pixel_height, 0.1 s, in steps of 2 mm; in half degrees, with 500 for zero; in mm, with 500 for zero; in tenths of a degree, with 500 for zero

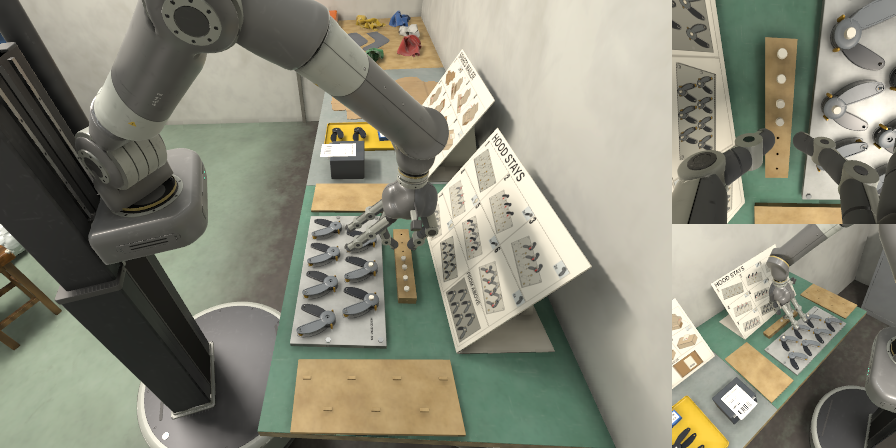R 122 598 568, -3 100 0, -100 -3 7, 19, tips 0 -22 176, 30 123 159, 0 20 178, -30 125 157. Base. Camera 1485, -4 68 73, 100 6 0

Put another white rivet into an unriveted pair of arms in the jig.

R404244439500498499501t500501500i500502498m500500500r500499501 B500500500
